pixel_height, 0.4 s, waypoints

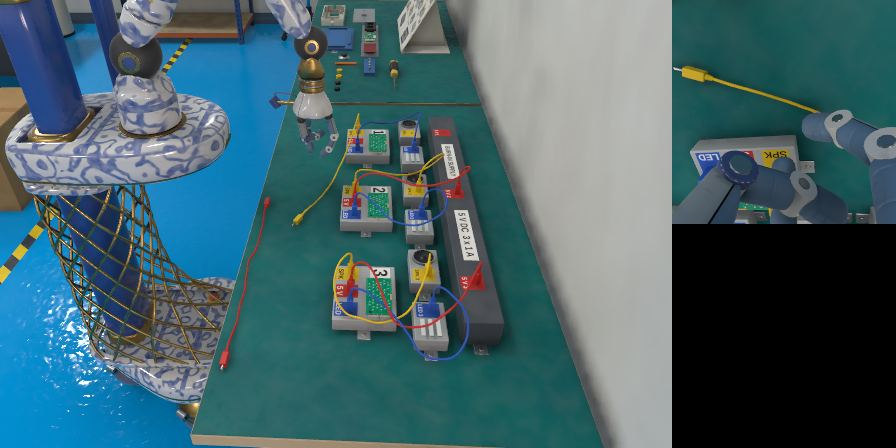R -65 657 1155, -2 99 -11, 66 9 75, 34, tips 0 29 103, 20 11 146, -20 11 146. Base. Camera 780, -1 61 80, 100 2 0

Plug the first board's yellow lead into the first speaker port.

R306175086459476532501t500500500i500500500m500500500
